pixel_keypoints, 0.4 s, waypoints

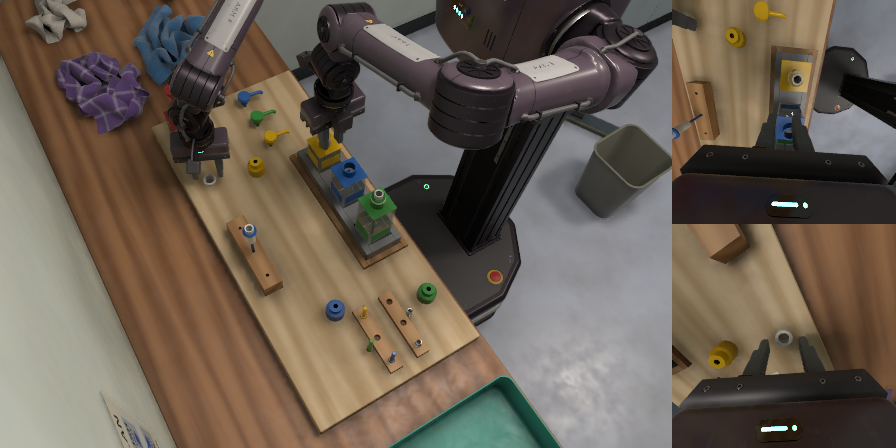R -274 -111 1300, -4 48 88, -99 10 -10, 42. L -9 -164 1185, -4 47 88, 86 -43 27, 22. Base. Camera 1168, 3 -48 -88

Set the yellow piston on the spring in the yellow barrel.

R362370500386419500357423500 L515423450520469455502483454 B500500500
